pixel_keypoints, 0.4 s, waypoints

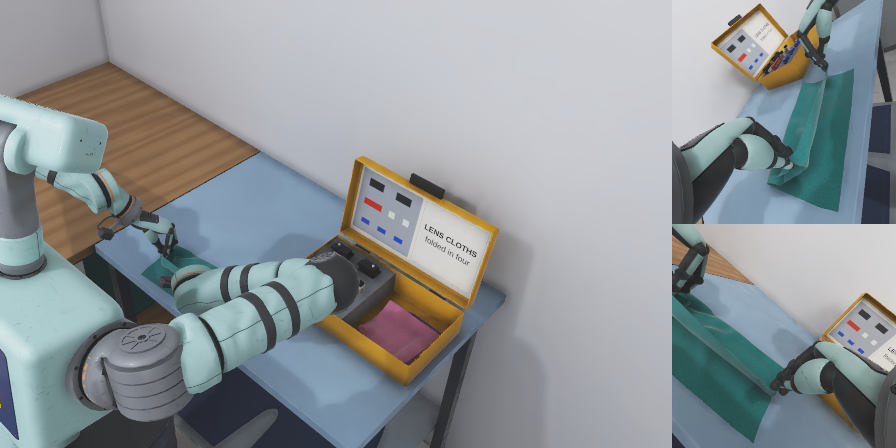R -221 150 1436, -10 58 81, 57 -63 52, 0, tips 10 47 102, 17 38 104, 2 42 105. L -374 65 1526, 1 79 61, -97 16 -19, 0, tips 9 -40 104, 19 -41 105, 2 -44 106. Base. Camera 1910, 6 -76 -65

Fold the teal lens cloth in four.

R390563499387616498396603501t506515492i499491495m503493497 L318478500322545499332543500t507473488i497517492m502511495 B500500500
